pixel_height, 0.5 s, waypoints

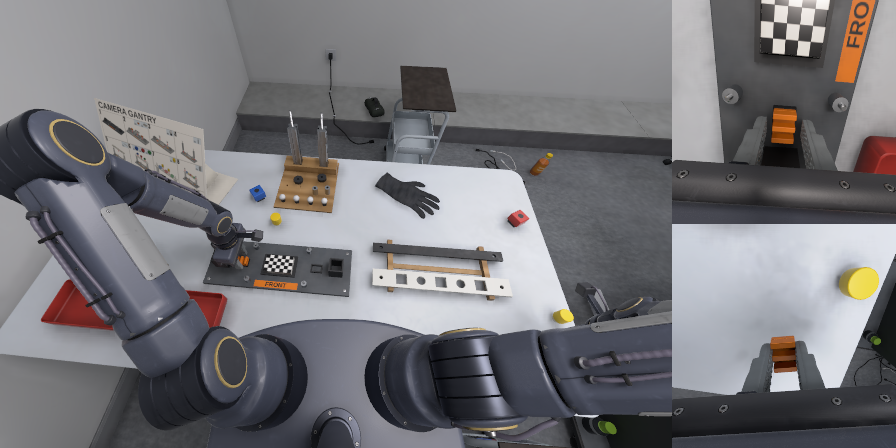R 542 704 101, 1 100 1, 98 -1 19, 23. L -288 745 341, 0 100 0, -10 0 -100, 36. Base. Head 0 58. Camera 786, 0 85 53, 100 0 0

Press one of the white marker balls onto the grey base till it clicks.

R559342082500500500487 L247236077500483500500 B500500500 E500499
